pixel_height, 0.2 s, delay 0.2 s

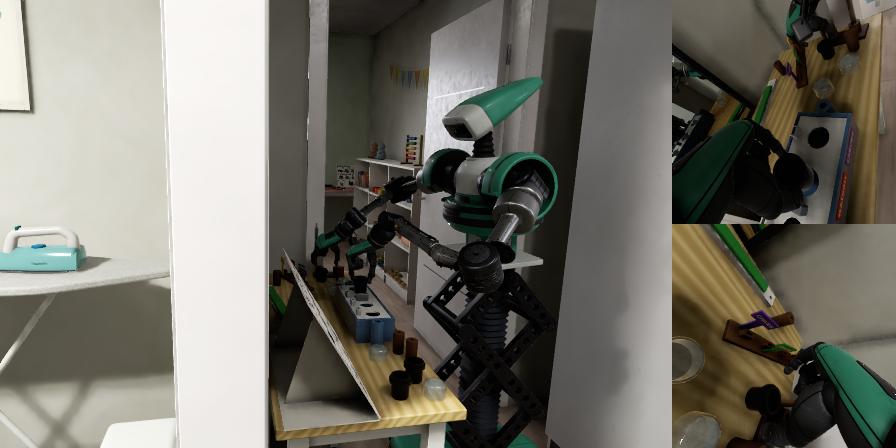R -29 459 1722, -3 89 45, -100 1 -8, 46, tips 15 5 124, 15 89 125, 6 44 74, -10 40 66, -21 40 59. L 89 425 1409, -1 100 0, 82 1 -57, 27, tips 15 -17 124, 14 -75 125, 6 -45 63, -10 -42 56, -22 -42 51. Base. Camera 549, 0 18 98, 100 -3 0

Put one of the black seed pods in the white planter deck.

R321263072506501501501t500500500i500500500m500500500r500500499l500500500 L360277124500500500485t501482497i503518496m500499500r500499499l500500500 B500500500
